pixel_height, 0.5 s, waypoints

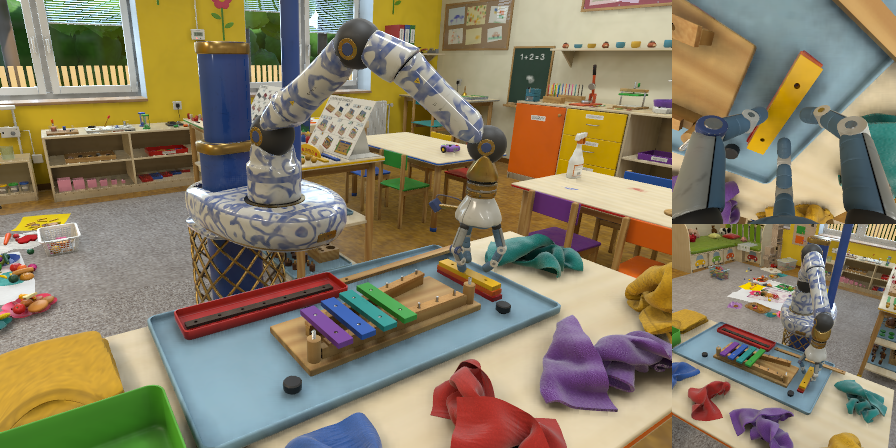R 294 412 904, -1 100 -1, 83 1 56, 42, tips 0 -29 146, 25 15 146, -25 15 147. Base. Camera 466, 0 34 94, 100 -1 0

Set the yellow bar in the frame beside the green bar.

R470269038500500500499t500500500i499500500m500500500 B500500500
